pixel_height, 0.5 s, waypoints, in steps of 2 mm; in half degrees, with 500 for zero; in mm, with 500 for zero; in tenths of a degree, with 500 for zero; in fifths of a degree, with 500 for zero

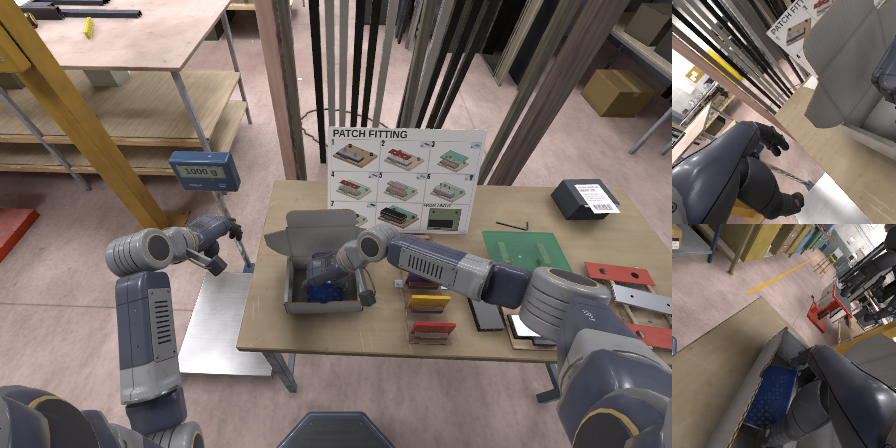R -30 697 337, -1 100 9, -100 0 -3, 60, tips 16 -5 125, 15 95 126, 6 45 63, -10 43 56, -22 41 51. L -250 583 379, 0 99 14, -31 13 -94, 59, tips 15 -10 124, 24 -84 126, 6 -84 125, -10 -40 66, -21 -39 60. Base. Head 0 52. Camera 1560, 0 79 61, 100 0 0

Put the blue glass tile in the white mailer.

R323285418508500500487t500499500i500501500m500500500r500500500l501499501 L226248489500500500501t500500500i500501500m500500500r500500500l500500499
